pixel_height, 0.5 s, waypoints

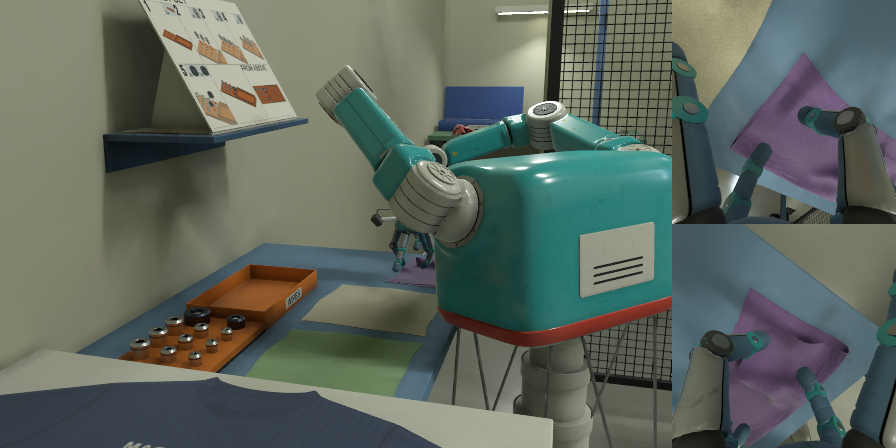R 238 437 1732, 0 100 0, 87 0 -49, 37, tips 0 -25 123, 96 0 108, 0 25 123, -92 0 112. L 173 439 1553, 1 100 -1, -87 1 49, 37, tips 0 25 123, 92 0 112, 0 -25 123, -92 0 112. Base. Camera 488, 0 22 98, 100 1 0

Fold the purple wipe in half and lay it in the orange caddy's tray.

R412241048500500500499t500500500i500500499m500500500r496500496 L393260046500500500499t500500500i504500496m500500500r496500496 B500500500
